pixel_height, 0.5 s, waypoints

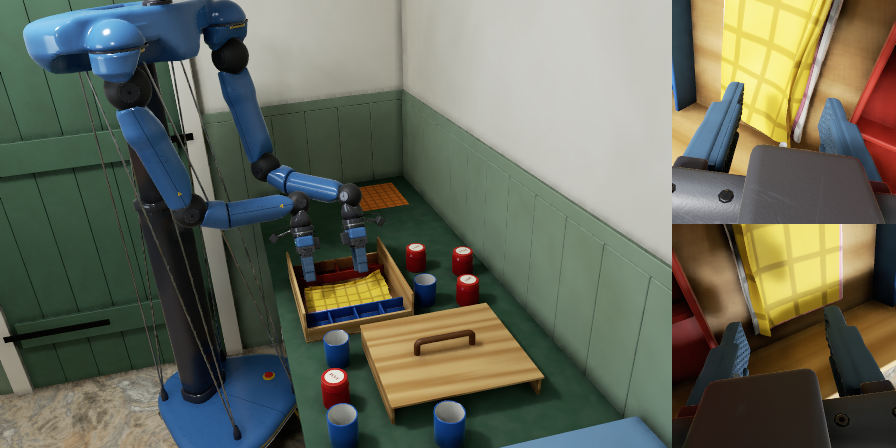R -147 883 1469, 9 91 -41, 18 -42 -89, 60. L 10 884 1503, 9 91 -41, -19 42 89, 60. Base. Camera 955, -3 44 90, 100 8 0

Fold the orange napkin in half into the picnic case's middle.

R307261120503498502500 L360252119504499501501 B500500500
